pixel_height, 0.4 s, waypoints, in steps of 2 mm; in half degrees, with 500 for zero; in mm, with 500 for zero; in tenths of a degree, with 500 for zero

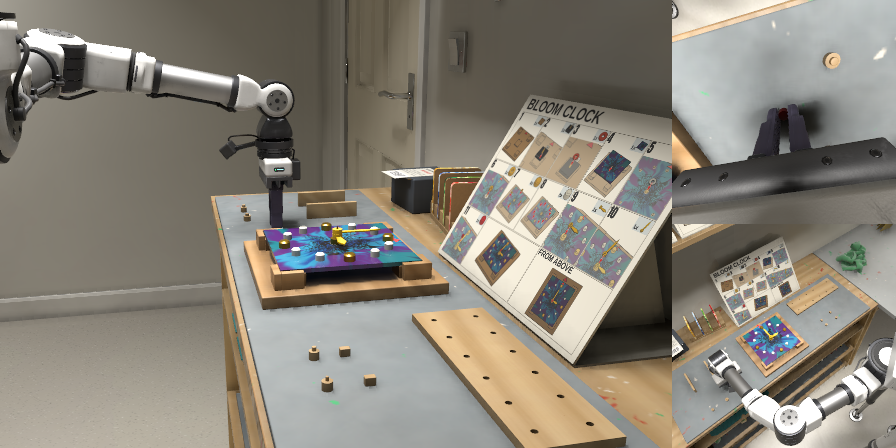R -111 336 1230, 0 100 0, -22 0 98, 12. Base. Camera 1182, 0 27 96, 100 0 0

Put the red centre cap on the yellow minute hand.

R275214428500500500488 B500500500
